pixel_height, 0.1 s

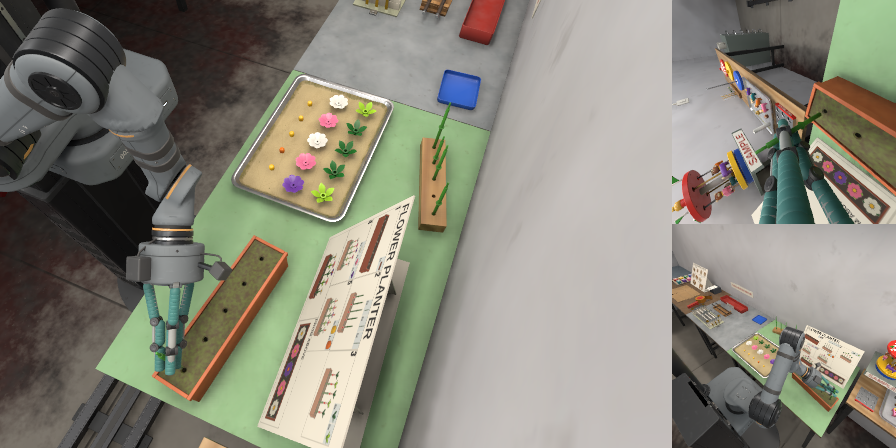R -254 716 126, -2 50 -87, -48 75 45, 13. Base. Camera 871, 3 88 48, 100 -3 0

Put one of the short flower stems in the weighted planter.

R169363153500500500495 B500500500
